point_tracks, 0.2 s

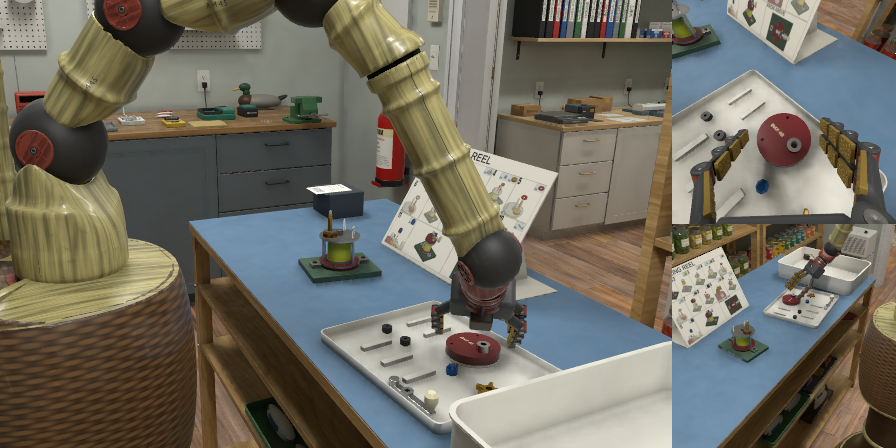R 234 179 1098, 12 49 87, 98 7 -17, 106. Camera 553, 2 -95 -30
0: (479.6, 302.3, 0.994)
1: (436.6, 326.0, 1.109)
2: (512.9, 333.0, 1.088)

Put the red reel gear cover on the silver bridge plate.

0: (478.3, 310.3, 1.005)
1: (435.8, 333.0, 1.120)
2: (511.4, 340.1, 1.098)
